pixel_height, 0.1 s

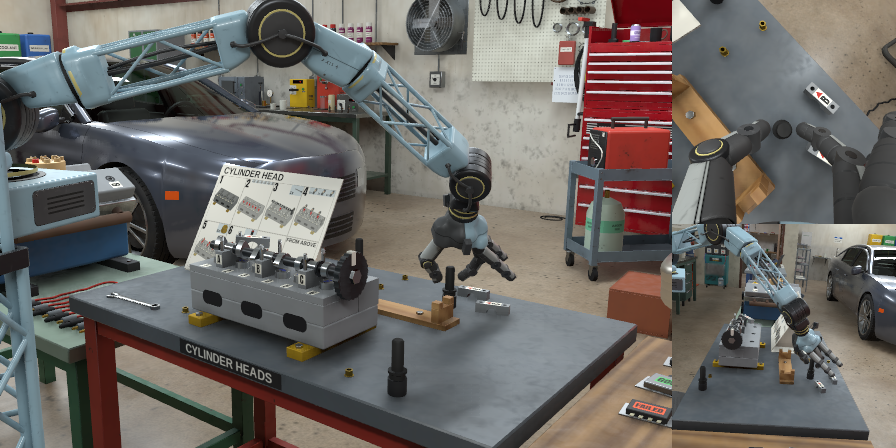R 254 444 1528, -3 87 50, 99 -4 12, 34, tips 0 -31 175, 30 125 157, 0 27 178, -30 124 157. Camera 524, 0 21 98, 100 0 0

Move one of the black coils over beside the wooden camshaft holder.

R450272080500500500492t500504500i500500500m500495500r500500500
